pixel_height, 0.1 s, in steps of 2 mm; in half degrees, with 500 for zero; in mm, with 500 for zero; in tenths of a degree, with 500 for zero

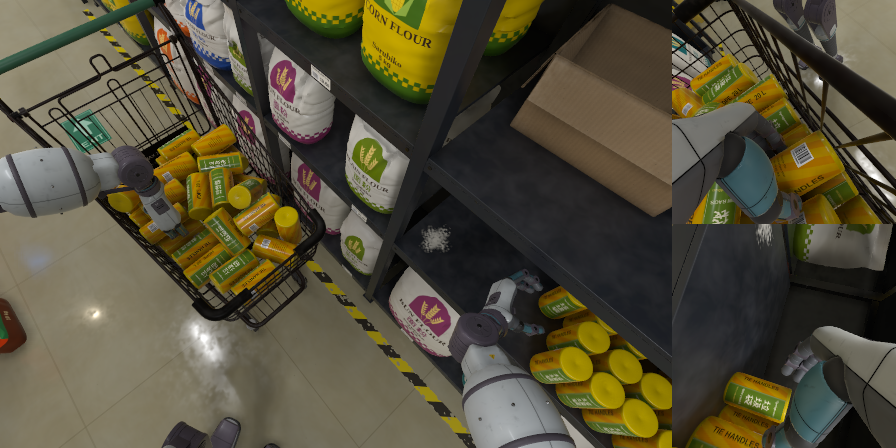R 498 844 205, 91 39 -10, 11 1 99, 80, tips 21 7 153, 29 108 154, 6 108 154. L -509 964 498, -30 91 29, -63 -42 65, 55, tips 22 -20 153, 30 -95 154, 6 -95 154. Base. Camera 1675, 1 89 46, 100 -2 0

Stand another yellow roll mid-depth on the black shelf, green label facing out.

R514321418500501500499t500499500i500500500m500500500 L166220356500500500485t502481497i500514498m500506499 B500500500
